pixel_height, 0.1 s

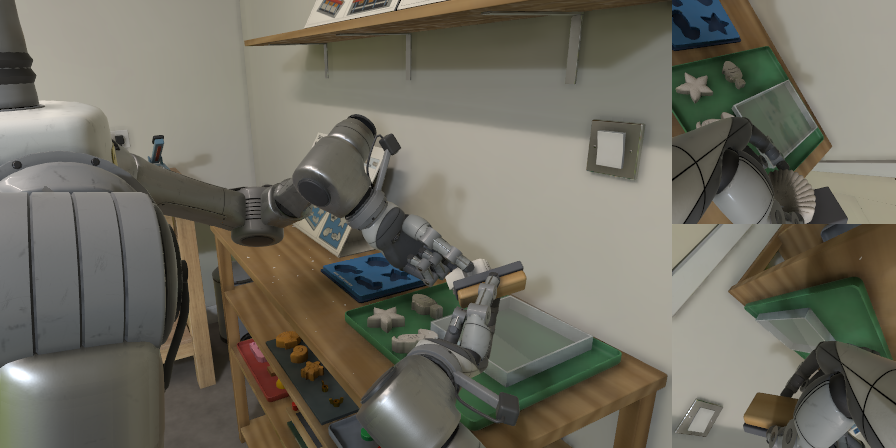R 193 291 582, 49 -60 64, 23 79 56, 19, tips 15 28 133, 16 78 135, 7 49 68, -11 46 61. L 168 281 630, 75 36 -55, -19 -68 -71, 31, tips 13 -18 134, 20 -82 136, 7 -49 67, -11 -46 60. Base. Camera 480, -1 31 95, 100 4 0

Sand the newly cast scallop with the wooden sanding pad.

R492290190500500500485t514529490i505466488m500500501r500500500 L478267203500500500485t503466491i501535489m500501500r500501501 B500500500
